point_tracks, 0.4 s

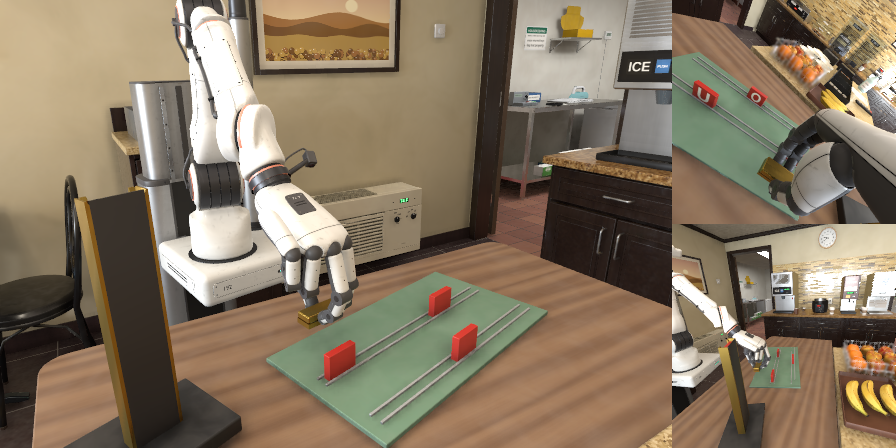R -24 126 719, 3 95 31, 69 21 -69, 22, tips 22 45 176, 33 90 178, 9 89 178, -15 60 80, -31 60 72. Camera 421, -2 -95 -32
0: (316.7, 230.9, 0.681)
1: (310.7, 298.9, 0.733)
2: (328.8, 308.0, 0.704)
3: (0.022, 0.045, 0.176)
4: (0.033, 0.090, 0.178)
5: (0.009, 0.089, 0.178)
6: (-0.015, 0.060, 0.080)
7: (-0.031, 0.060, 0.072)

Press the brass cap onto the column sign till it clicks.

0: (297.4, 176.2, 0.628)
1: (295.1, 254.8, 0.676)
2: (307.7, 259.9, 0.657)
3: (0.025, 0.077, 0.164)
4: (0.031, 0.074, 0.172)
5: (0.008, 0.073, 0.170)
6: (-0.015, 0.061, 0.079)
